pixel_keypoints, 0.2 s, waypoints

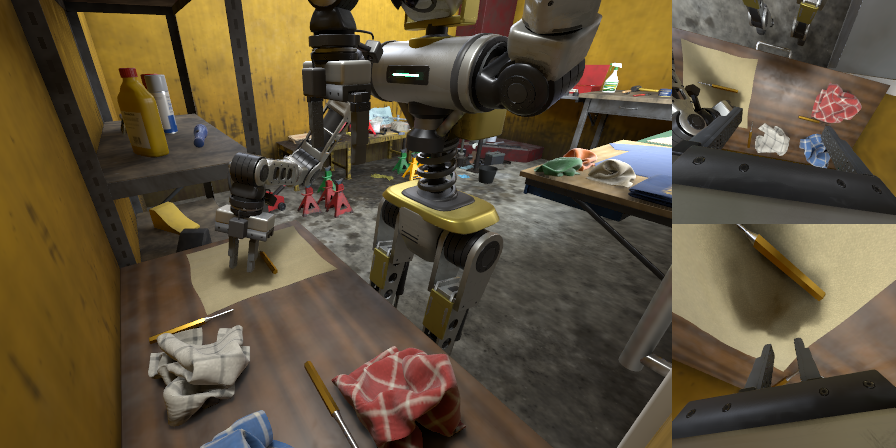R -205 87 696, -16 94 31, 97 20 -10, 29. L 0 -121 501, 2 89 46, 52 38 -76, 110. Base. Camera 1269, -2 -89 -46

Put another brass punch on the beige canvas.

R402488469387562474408573463 L498257500 B500500500
